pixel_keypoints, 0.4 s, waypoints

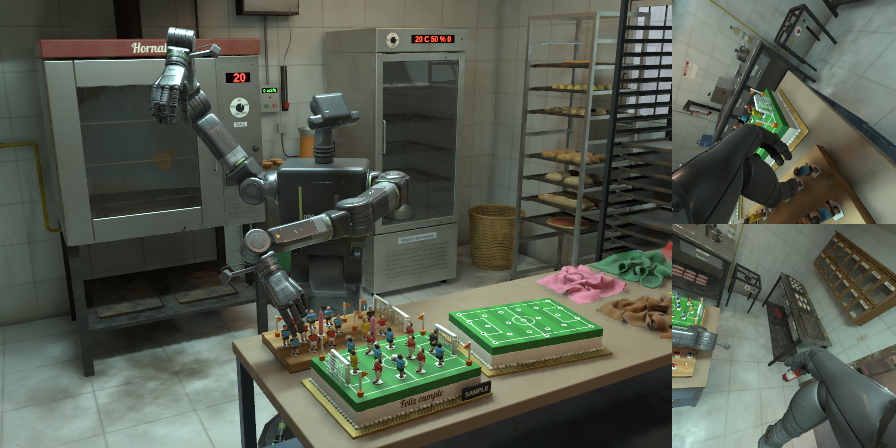R -416 -279 1667, 1 96 27, -12 27 -96, 96, tips 15 -12 123, 21 106 124, 4 106 125, -13 107 122, -28 104 102. L -105 254 1553, 32 86 39, -44 -23 87, 26, tips 15 -26 124, 24 -67 125, 6 -67 125, -10 -40 66, -21 -39 59. Base. Camera 756, -1 -96 -26

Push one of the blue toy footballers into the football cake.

R339271500350337500334344500 L440608505454663500459671510t500492500i500509500m501510500r500500501l500500500 B500500500
